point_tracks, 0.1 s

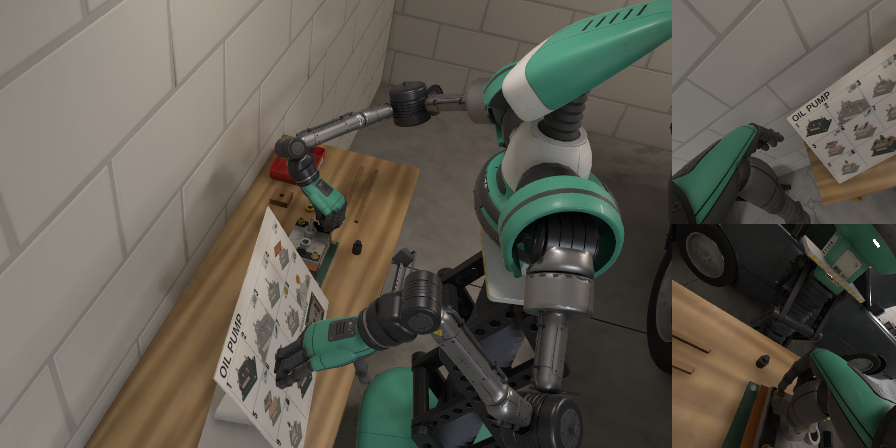R -21 2 1560, -10 74 66, 91 34 -24, 2, tips 17 35 123, 16 59 124, 7 43 72, -10 40 64, -21 39 58. L -17 216 942, -11 74 67, 99 14 0, 96, tips 15 12 123, 21 -106 124, 4 -106 125, -13 -107 122, -28 -104 102. Base. Camera 1132, 11 -74 -67
0: (331.3, 185.1, 1.481)
1: (322.4, 222.2, 1.563)
2: (330.5, 225.3, 1.558)
3: (0.017, 0.035, 0.123)
4: (0.016, 0.059, 0.124)
5: (0.007, 0.043, 0.072)
6: (-0.010, 0.040, 0.064)
7: (-0.021, 0.039, 0.058)
10: (332.2, 318.3, 0.862)
11: (363.0, 376.4, 0.943)
12: (284.3, 365.3, 0.942)
13: (0.015, 0.012, 0.123)
14: (0.021, -0.106, 0.124)
15: (0.004, -0.106, 0.125)
16: (-0.013, -0.107, 0.122)
17: (-0.028, -0.104, 0.102)
base: (0.000, 0.000, 0.000)

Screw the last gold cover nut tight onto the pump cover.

0: (331.3, 185.5, 1.481)
1: (322.7, 222.6, 1.563)
2: (330.2, 225.5, 1.558)
3: (0.017, 0.049, 0.118)
4: (0.018, 0.046, 0.119)
5: (0.007, 0.043, 0.069)
6: (-0.010, 0.041, 0.061)
7: (-0.021, 0.039, 0.056)
10: (332.2, 318.1, 0.863)
11: (363.0, 376.2, 0.943)
12: (284.3, 365.0, 0.943)
